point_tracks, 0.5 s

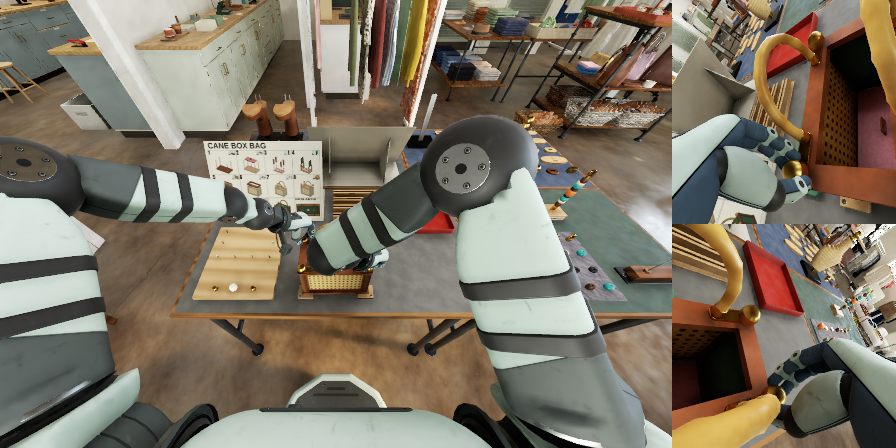R 88 111 598, 1 64 77, 81 -45 37, 14, tips 12 26 104, 20 51 104, 4 54 105, -8 34 49. L -93 43 654, 0 64 77, -69 55 -46, 15, tips 15 -25 104, 20 -52 105, 5 -54 105, -8 -36 48. Base. Head 0 50. Camera 681, 0 -63 -77
0: (373.7, 238.3, 0.505)
1: (363.1, 268.0, 0.591)
2: (372.7, 261.4, 0.604)
3: (0.012, 0.026, 0.104)
4: (0.020, 0.051, 0.104)
5: (0.004, 0.054, 0.105)
6: (-0.008, 0.034, 0.049)
10: (297.9, 209.8, 0.561)
11: (298.4, 241.5, 0.645)
12: (307.7, 234.4, 0.662)
13: (0.015, -0.025, 0.104)
14: (0.020, -0.052, 0.105)
15: (0.005, -0.054, 0.105)
16: (-0.008, -0.036, 0.048)
base: (0.000, 0.000, 0.000)
head: (-0.001, 0.879)

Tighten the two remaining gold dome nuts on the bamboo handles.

0: (374.5, 238.5, 0.504)
1: (368.0, 271.5, 0.584)
2: (369.2, 258.7, 0.609)
3: (0.012, 0.024, 0.104)
4: (0.020, 0.054, 0.105)
5: (0.004, 0.056, 0.105)
6: (-0.008, 0.033, 0.050)
10: (297.8, 209.8, 0.561)
11: (302.4, 243.9, 0.640)
12: (303.7, 232.5, 0.666)
13: (0.016, -0.022, 0.104)
14: (0.020, -0.056, 0.106)
15: (0.005, -0.058, 0.105)
16: (-0.009, -0.036, 0.046)
head: (0.001, 0.879)
